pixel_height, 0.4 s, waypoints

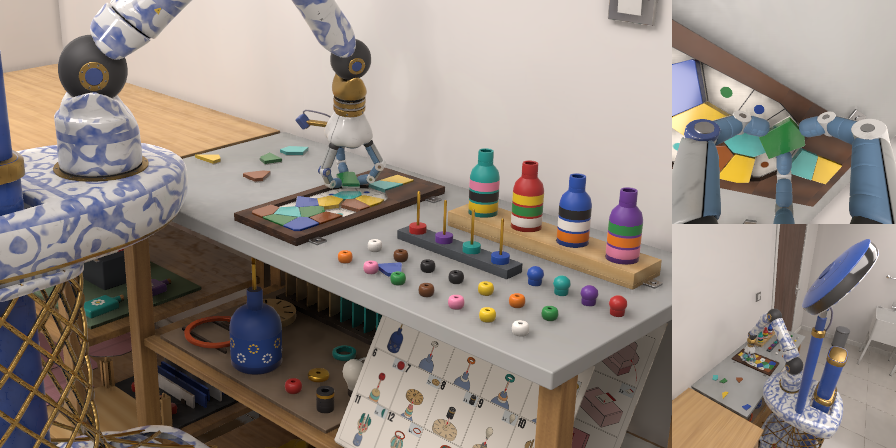R 20 680 1964, -2 99 16, 71 -10 69, 37, tips 0 -26 133, 23 13 132, -23 14 132. Base. Camera 708, 0 36 93, 100 0 0

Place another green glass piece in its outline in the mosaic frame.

R346184022501501498485t500503499i498498499m504498498
